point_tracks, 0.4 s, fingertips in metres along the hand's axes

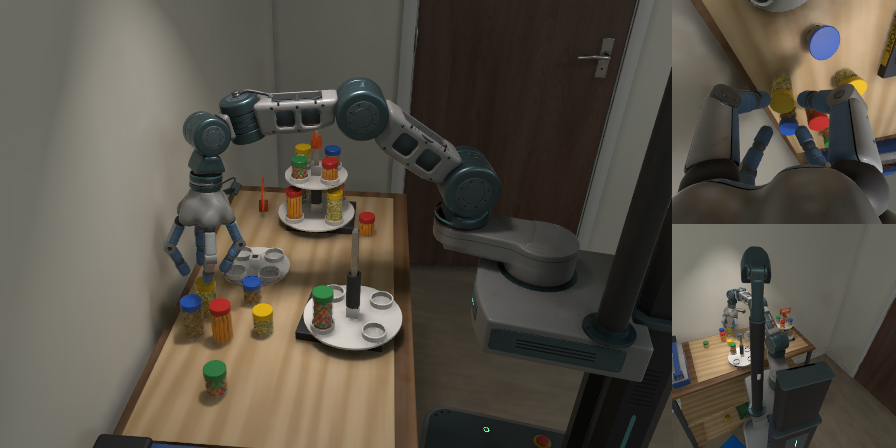R -254 81 1170, -9 93 35, 34 36 -87, 55, tips 0 -37 157, 37 0 157, 0 37 158, -37 0 158. Base. Camera 806, 2 -86 -51
0: (204.6, 206.6, 1.127)
1: (201.1, 256.9, 1.202)
2: (206.8, 273.2, 1.137)
3 thumb: (0.000, -0.037, 0.157)
4 index: (0.037, 0.000, 0.157)
5 middle: (0.000, 0.037, 0.158)
6 ring: (-0.037, 0.000, 0.158)
base: (0.000, 0.000, 0.000)

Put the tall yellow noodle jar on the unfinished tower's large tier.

0: (204.0, 207.7, 1.130)
1: (200.1, 257.9, 1.204)
2: (205.8, 274.2, 1.139)
6 ring: (-0.038, 0.000, 0.158)
base: (0.000, 0.000, 0.001)
